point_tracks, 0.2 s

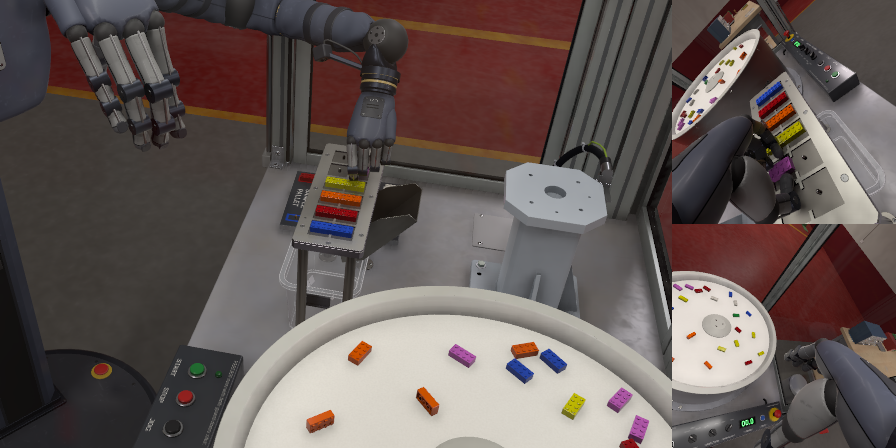R -173 -107 666, -6 78 62, 68 49 -55, 96, tips 15 -12 123, 21 106 124, 4 106 125, -13 107 122, -28 104 102. L 35 -83 1311, -7 82 57, 17 -56 81, 11, tips 17 -29 106, 17 -66 108, 6 -44 74, -10 -40 66, -22 -39 60. Base. Camera 1721, 6 -78 -62
0: (114.1, -43.7, 0.591)
1: (95.9, 70.6, 0.698)
2: (169.4, 125.5, 0.634)
3: (0.015, -0.012, 0.123)
4: (0.021, 0.106, 0.124)
5: (0.004, 0.106, 0.125)
6: (-0.013, 0.107, 0.122)
7: (-0.028, 0.104, 0.102)
10: (362.3, 108.4, 1.242)
11: (357.2, 168.5, 1.323)
12: (354.4, 177.9, 1.298)
13: (0.017, -0.029, 0.106)
14: (0.017, -0.066, 0.108)
15: (0.006, -0.044, 0.074)
16: (-0.010, -0.040, 0.066)
17: (-0.022, -0.039, 0.060)
base: (0.000, 0.000, 0.000)

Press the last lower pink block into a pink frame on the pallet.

0: (115.2, -44.1, 0.591)
1: (96.9, 70.3, 0.698)
2: (170.3, 125.1, 0.634)
10: (362.3, 110.1, 1.244)
11: (356.8, 170.6, 1.324)
12: (354.5, 178.2, 1.304)
13: (0.017, -0.034, 0.106)
14: (0.018, -0.061, 0.108)
15: (0.006, -0.044, 0.073)
17: (-0.021, -0.039, 0.060)
